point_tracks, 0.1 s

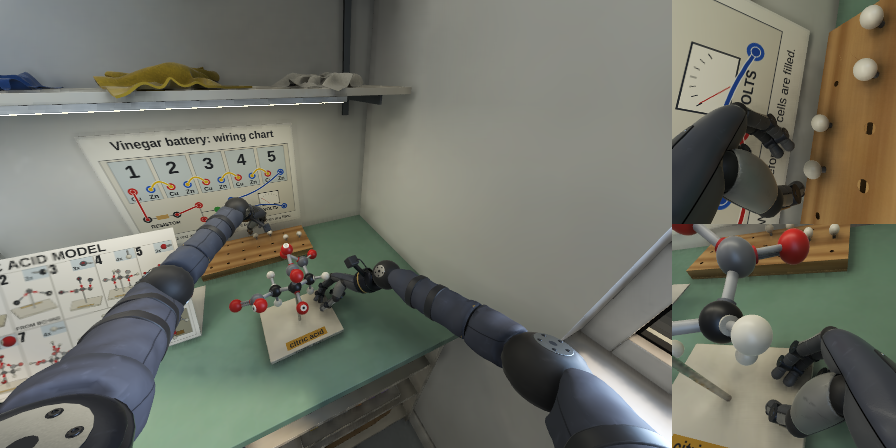R -43 231 662, -63 77 7, -36 -37 85, 22, tips 15 28 124, 24 65 125, 6 65 125, -10 41 66, -22 39 60. L -327 17 903, -38 60 70, -38 59 -71, 33, tips 15 -23 124, 23 -71 125, 6 -71 125, -10 -40 66, -22 -39 60. Base. Head 22 33. Camera 590, 0 -84 -54
0: (346.5, 270.6, 0.654)
1: (322.8, 306.1, 0.644)
2: (318.4, 296.7, 0.680)
3: (0.015, 0.028, 0.124)
4: (0.024, 0.065, 0.125)
5: (0.006, 0.065, 0.125)
6: (-0.010, 0.041, 0.066)
7: (-0.022, 0.039, 0.060)
10: (257.9, 207.8, 0.819)
11: (249.5, 231.2, 0.884)
12: (257.9, 223.2, 0.922)
13: (0.015, -0.023, 0.124)
14: (0.023, -0.071, 0.125)
15: (0.006, -0.071, 0.125)
16: (-0.010, -0.040, 0.066)
17: (-0.022, -0.039, 0.060)
base: (0.000, 0.000, 0.000)
head: (0.382, 0.580)

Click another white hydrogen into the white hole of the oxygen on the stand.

0: (345.8, 275.6, 0.663)
1: (323.6, 312.6, 0.647)
2: (318.3, 301.1, 0.691)
3: (0.015, 0.028, 0.125)
5: (0.002, 0.084, 0.131)
7: (-0.021, 0.039, 0.060)
10: (257.9, 209.4, 0.826)
11: (250.1, 232.7, 0.892)
12: (258.3, 224.6, 0.930)
14: (0.024, -0.071, 0.126)
head: (0.380, 0.580)
